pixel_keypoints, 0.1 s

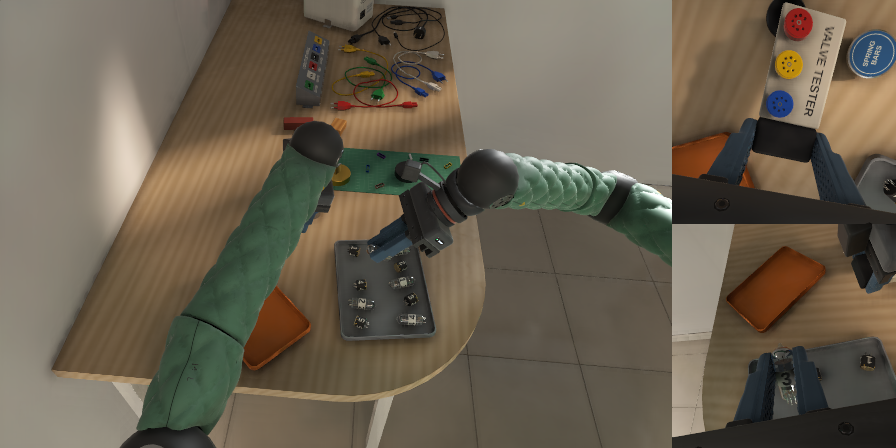R 69 41 809, -75 52 42, -10 -71 70, 17. L -91 1 945, -28 59 75, 95 7 30, 49. Camera 781, 3 -66 -75

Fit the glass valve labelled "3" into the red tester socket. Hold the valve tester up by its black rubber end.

R608480499545542487542528472 L467439500467508490438490509
